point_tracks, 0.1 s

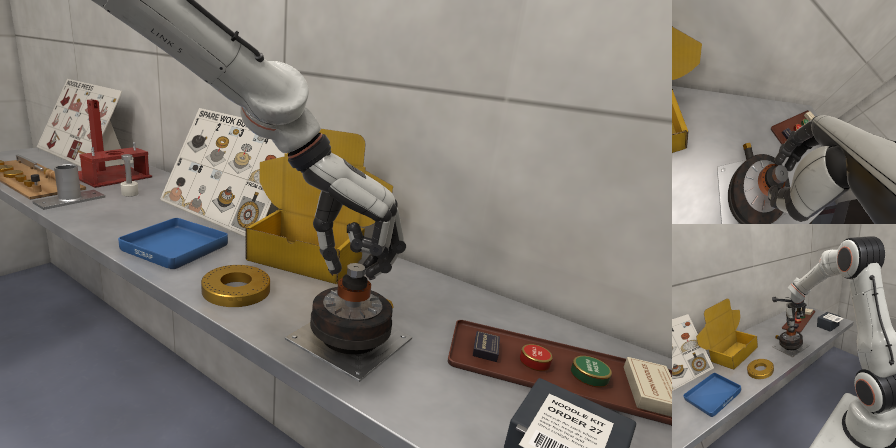R 28 65 784, -7 93 37, 99 3 11, 37, tips 21 37 176, 34 95 178, 8 96 178, -14 57 94, -30 56 85. Camera 1285, 7 -93 -36
0: (358.5, 193.0, 0.740)
1: (335.2, 262.3, 0.781)
2: (369.5, 262.9, 0.787)
3: (0.021, 0.037, 0.176)
4: (0.034, 0.095, 0.178)
5: (0.008, 0.096, 0.178)
6: (-0.014, 0.057, 0.094)
7: (-0.030, 0.056, 0.085)

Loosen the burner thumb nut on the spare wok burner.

0: (358.7, 192.7, 0.742)
1: (335.6, 260.4, 0.788)
2: (369.8, 264.3, 0.783)
3: (0.021, 0.038, 0.177)
7: (-0.029, 0.056, 0.085)
